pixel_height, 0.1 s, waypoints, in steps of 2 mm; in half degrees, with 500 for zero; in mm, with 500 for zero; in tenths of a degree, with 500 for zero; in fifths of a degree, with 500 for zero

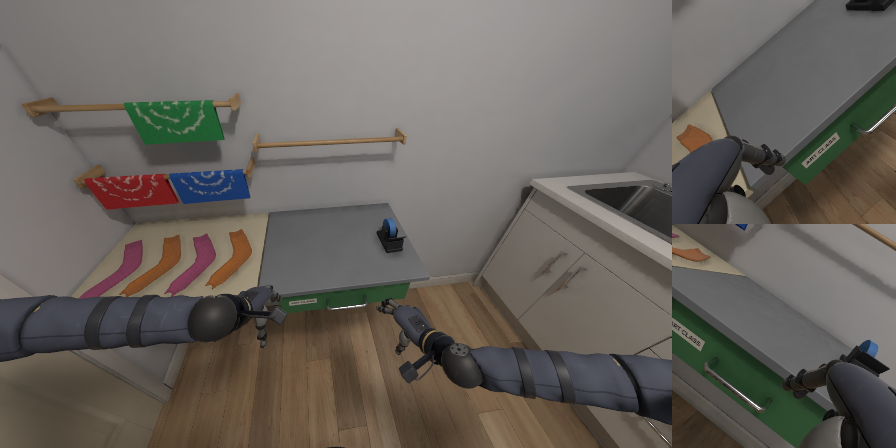R 152 623 306, -23 93 28, -29 -34 90, 96, tips 15 -12 123, 24 105 125, 7 106 126, -10 40 66, -21 40 59. L -170 549 293, 8 100 -1, -4 0 -100, 96, tips 15 12 123, 24 -106 124, 6 -106 126, -10 -40 66, -21 -39 59. Base. Head 0 39. Camera 1456, 0 63 78, 100 0 0

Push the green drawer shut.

done
